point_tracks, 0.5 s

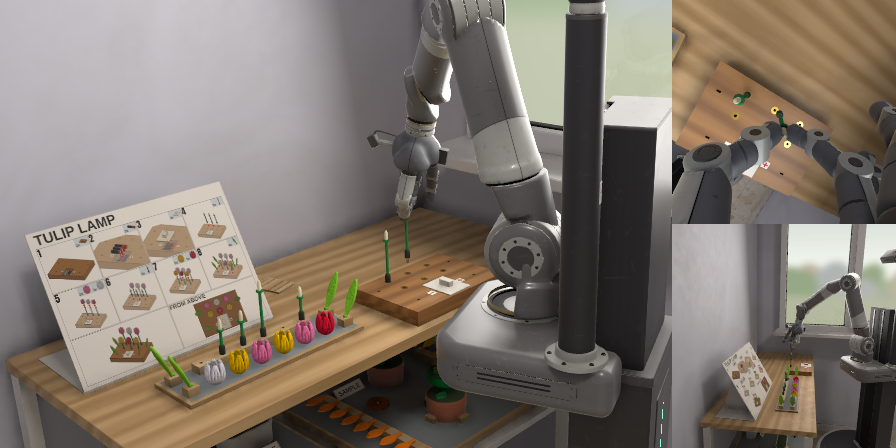R 148 -33 1971, -11 87 48, 31 -43 85, 2, tips 0 -14 175, 30 94 176, 0 11 177, -30 94 176. Base. Camera 1608, -6 -94 -33
0: (414.2, 155.7, 1.913)
1: (404.2, 209.5, 1.962)
2: (406.8, 205.2, 1.980)
3: (0.000, -0.014, 0.175)
4: (0.030, 0.094, 0.176)
5: (0.000, 0.011, 0.177)
6: (-0.030, 0.094, 0.176)
base: (0.000, 0.000, 0.000)

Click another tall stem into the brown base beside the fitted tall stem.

0: (414.7, 159.2, 1.920)
1: (404.4, 213.4, 1.965)
2: (406.8, 209.8, 1.983)
3: (0.000, -0.004, 0.171)
5: (0.000, -0.004, 0.170)
